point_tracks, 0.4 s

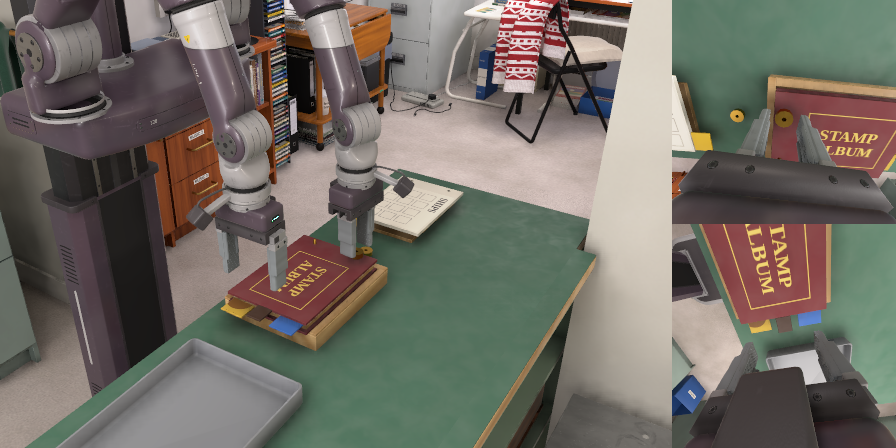R -126 73 1105, 2 87 50, 84 26 -48, 81. L 36 34 1269, 1 87 49, -62 39 -68, 38. Base. Camera 747, -1 -87 -50
0: (247.2, 201.5, 1.045)
1: (228.0, 260.7, 1.129)
2: (279.6, 280.1, 1.081)
10: (355.5, 181.5, 1.210)
11: (345.3, 249.4, 1.249)
12: (365.2, 235.8, 1.289)
base: (0.000, 0.000, 0.000)

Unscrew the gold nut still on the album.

0: (247.1, 201.4, 1.045)
1: (227.8, 260.6, 1.129)
2: (279.4, 280.0, 1.081)
10: (355.1, 188.0, 1.217)
11: (351.6, 250.7, 1.269)
12: (358.5, 245.9, 1.283)
